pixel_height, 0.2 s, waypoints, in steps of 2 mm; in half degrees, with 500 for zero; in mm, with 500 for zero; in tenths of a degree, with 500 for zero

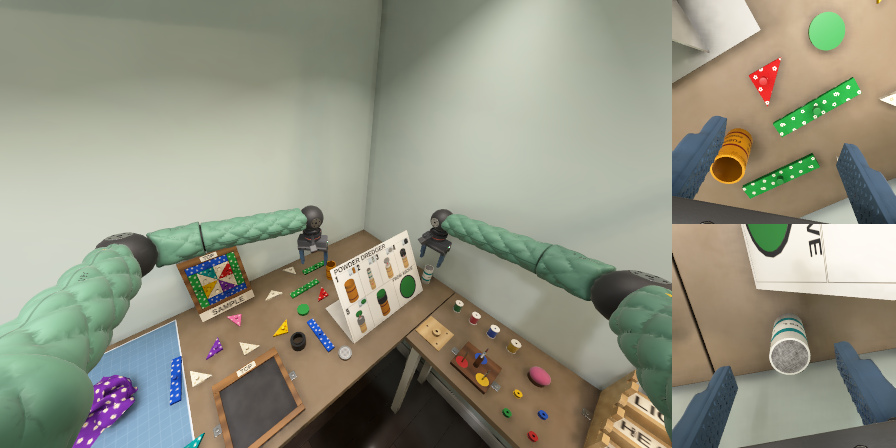R 421 687 745, 0 100 0, -62 0 79, 72. L -90 632 677, 0 100 -1, -100 0 10, 82. Base. Camera 1644, 0 55 83, 100 0 0

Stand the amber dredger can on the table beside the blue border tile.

R429259476500502500500 L321258491501500500498 B500500500
